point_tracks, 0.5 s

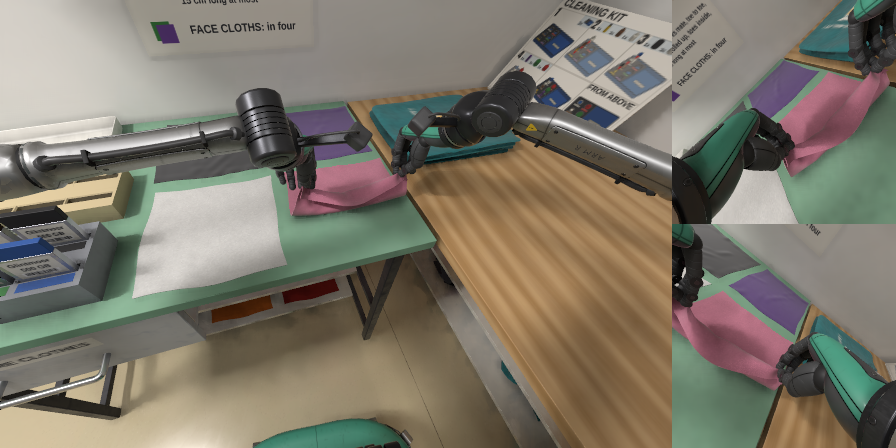R 135 -103 541, -13 63 77, -35 -75 56, 0, tips 16 49 120, 21 60 125, 4 56 124, -12 52 122, -27 54 109. L -55 -72 507, 3 58 81, 1 81 -58, 0, tips 16 -53 120, 24 -53 125, 4 -53 125, -12 -48 121, -28 -50 109. Base. Head -10 38. Camera 1218, 4 -64 -76
0: (424.9, 116.3, 0.449)
1: (404.4, 175.1, 0.535)
2: (399.6, 168.7, 0.547)
3: (0.016, 0.049, 0.120)
4: (0.021, 0.060, 0.125)
5: (0.004, 0.056, 0.124)
6: (-0.012, 0.052, 0.122)
7: (-0.027, 0.054, 0.109)
10: (296.5, 129.7, 0.410)
11: (305.4, 188.6, 0.501)
12: (305.9, 180.9, 0.513)
13: (0.016, -0.053, 0.120)
14: (0.024, -0.053, 0.125)
15: (0.004, -0.053, 0.125)
16: (-0.012, -0.048, 0.121)
17: (-0.028, -0.050, 0.109)
base: (0.000, 0.000, 0.000)
head: (-0.174, 0.665)

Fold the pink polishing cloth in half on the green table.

0: (420.8, 106.9, 0.454)
1: (401.1, 166.4, 0.541)
2: (396.4, 160.2, 0.552)
3: (0.018, 0.066, 0.111)
4: (0.020, 0.042, 0.118)
5: (0.004, 0.049, 0.121)
10: (293.7, 118.5, 0.416)
11: (302.9, 179.2, 0.506)
12: (303.5, 171.8, 0.518)
13: (0.019, -0.068, 0.111)
14: (0.020, -0.038, 0.119)
15: (0.005, -0.045, 0.121)
16: (-0.012, -0.048, 0.122)
head: (-0.176, 0.665)
